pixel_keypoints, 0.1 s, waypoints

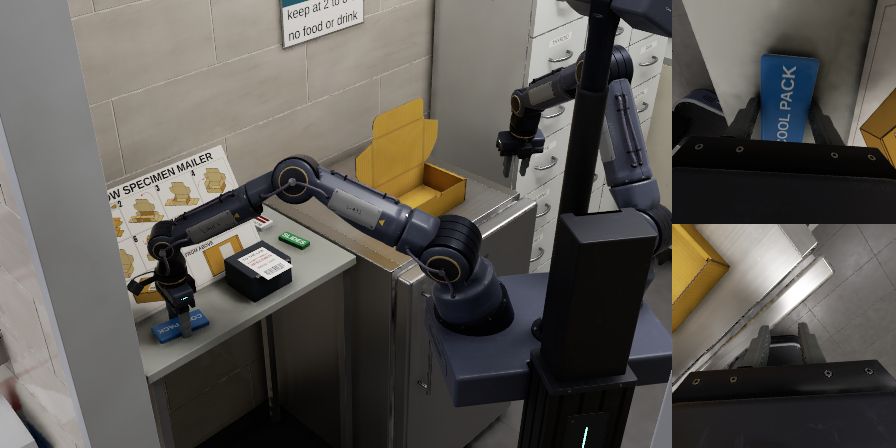R 471 -139 2041, 0 72 69, 99 -9 9, 34. L -350 225 1740, 3 85 53, -56 -43 71, 60. Base. Camera 1122, -2 -85 -53

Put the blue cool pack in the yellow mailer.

R684366500666421500686419500 L337584500338635499351660502 B500501499
